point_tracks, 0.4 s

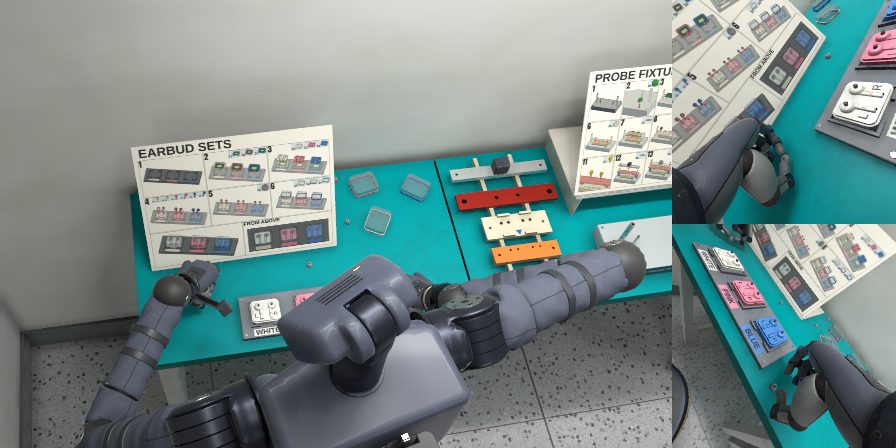R 142 190 1805, -7 51 86, -65 -68 35, 13, tips 18 27 106, 17 66 108, 7 43 74, -10 40 66, -22 39 60. L -282 156 1805, -7 51 85, -33 80 -51, 1, tips 18 -35 106, 18 -57 107, 7 -44 68, -10 -41 61, -21 -40 55. Base. Camera 1659, 7 -51 -86
0: (408.1, 285.1, 1.702)
1: (404.9, 314.9, 1.799)
2: (394.8, 304.2, 1.811)
3: (0.018, 0.027, 0.106)
4: (0.017, 0.066, 0.108)
5: (0.007, 0.043, 0.074)
6: (-0.010, 0.040, 0.066)
7: (-0.022, 0.039, 0.060)
10: (203.0, 268.4, 1.703)
11: (204.6, 298.0, 1.800)
12: (208.5, 290.0, 1.810)
13: (0.018, -0.035, 0.106)
14: (0.018, -0.057, 0.107)
15: (0.007, -0.044, 0.068)
16: (-0.010, -0.041, 0.061)
17: (-0.021, -0.040, 0.055)
base: (0.000, 0.000, 0.000)

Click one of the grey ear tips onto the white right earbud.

0: (408.2, 285.1, 1.702)
1: (405.0, 314.9, 1.799)
2: (394.9, 304.2, 1.811)
5: (0.007, 0.043, 0.073)
7: (-0.021, 0.039, 0.060)
10: (239.3, 260.6, 1.677)
11: (236.5, 296.0, 1.765)
12: (240.1, 288.8, 1.778)
13: (0.018, -0.036, 0.105)
14: (0.019, -0.056, 0.106)
15: (0.006, -0.044, 0.068)
